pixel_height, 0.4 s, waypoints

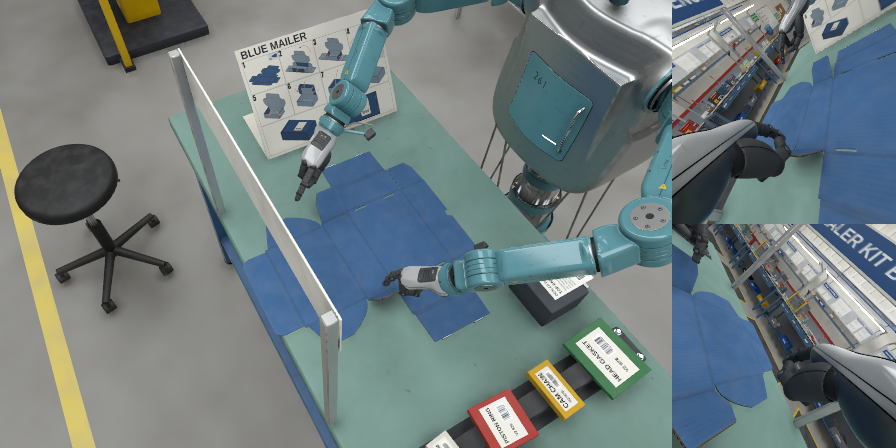R -67 1024 819, -30 94 -15, -50 -29 -82, 0, tips 32 78 94, 29 110 122, 5 40 64. L 171 1054 526, -5 100 0, 96 5 -27, 0, tips 32 -78 95, 29 -110 121, 6 -40 64. Base. Camera 1135, 0 83 56, 100 0 0

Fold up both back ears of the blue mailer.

R309165092520496482500t500500500i500500500m500499500 L411295081t500500500i500500500m500499500 B500500500
